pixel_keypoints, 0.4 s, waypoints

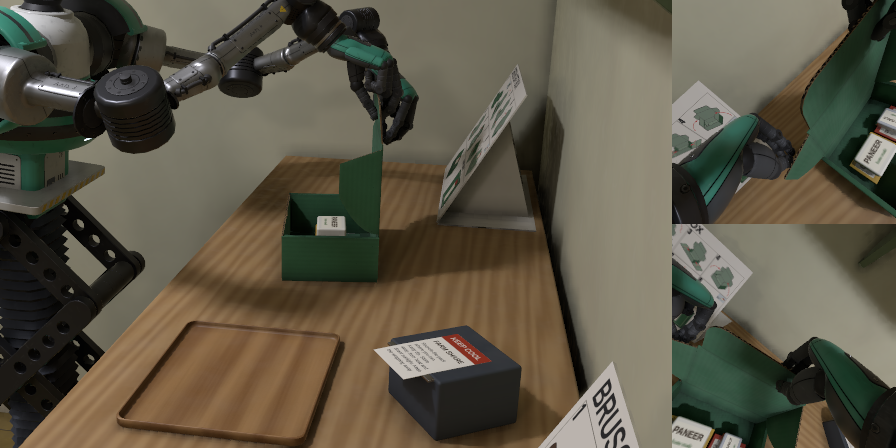R 70 -185 1406, 16 94 30, 99 -14 -9, 0, tips 13 41 124, 21 52 124, 1 53 124, -10 44 56, -22 41 51. L 95 -163 1600, -18 95 24, -90 -26 35, 0, tips 16 -42 124, 24 -51 125, 6 -50 125, -10 -41 61, -22 -40 55. Base. Camera 533, 2 -95 -32

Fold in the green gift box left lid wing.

R532232502536343501548340501t506530485i499486494m504487492r500500500l500500500 L532273501521370498531371497t500498498i500502499m500501499r500501499l501499499 B500500500
